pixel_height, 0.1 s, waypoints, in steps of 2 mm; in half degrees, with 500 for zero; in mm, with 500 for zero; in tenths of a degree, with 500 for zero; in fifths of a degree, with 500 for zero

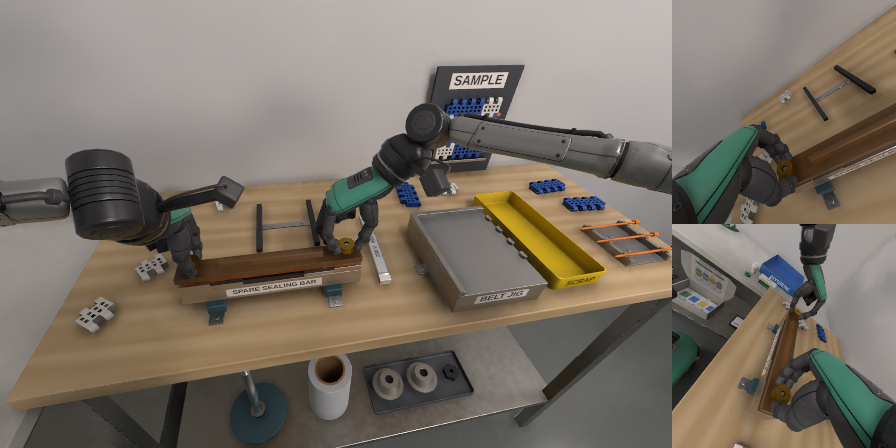R 28 349 379, 0 100 -1, -100 0 -5, 21, tips 16 29 124, 23 64 125, 6 66 125, -10 42 56, -22 41 51. L -217 352 332, 1 100 0, 30 0 -95, 21, tips 16 -30 124, 24 -65 125, 6 -67 126, -10 -42 57, -22 -41 52. Base. Head -12 31. Camera 1299, 2 63 78, 100 -3 0

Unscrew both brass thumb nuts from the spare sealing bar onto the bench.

R346242475501420500486t501515495i499492498m500493498r500501500l501500500 L187260474500420500486t499485496i498508497m499511496r499499499l500499500 B500500501 E502501
